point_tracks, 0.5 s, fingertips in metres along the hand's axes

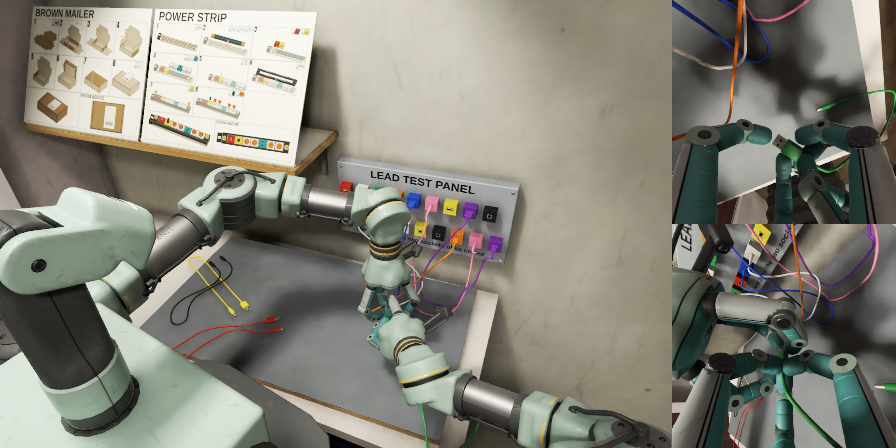R 107 186 925, -13 -21 97, 11 97 22, 1, tips 0 -9 132, 6 4 131, -8 5 132. L 105 186 948, 6 87 48, 93 12 -34, 28, tips 0 22 132, 20 -12 132, -19 -11 133. Base. Camera 799, -6 -83 -56
0: (404.1, 342.3, 0.809)
1: (387.5, 310.2, 0.923)
2: (388.3, 319.5, 0.928)
3 thumb: (0.000, -0.009, 0.132)
4 index: (0.006, 0.004, 0.131)
5 middle: (-0.008, 0.005, 0.132)
10: (384.7, 264.4, 0.890)
11: (396.7, 314.5, 0.940)
12: (374.2, 310.2, 0.956)
13 thumb: (0.000, 0.022, 0.132)
14 index: (0.020, -0.012, 0.132)
15 middle: (-0.019, -0.011, 0.133)
base: (0.000, 0.000, 0.000)

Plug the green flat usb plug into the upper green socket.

0: (404.2, 342.3, 0.809)
1: (387.6, 310.3, 0.923)
2: (388.4, 319.6, 0.928)
3 thumb: (0.000, -0.001, 0.127)
4 index: (-0.004, -0.002, 0.124)
5 middle: (0.003, -0.002, 0.123)
10: (371.1, 251.0, 0.896)
11: (383.8, 301.5, 0.946)
12: (361.8, 297.4, 0.962)
13 thumb: (0.000, 0.021, 0.132)
14 index: (0.019, -0.010, 0.132)
15 middle: (-0.018, -0.011, 0.133)
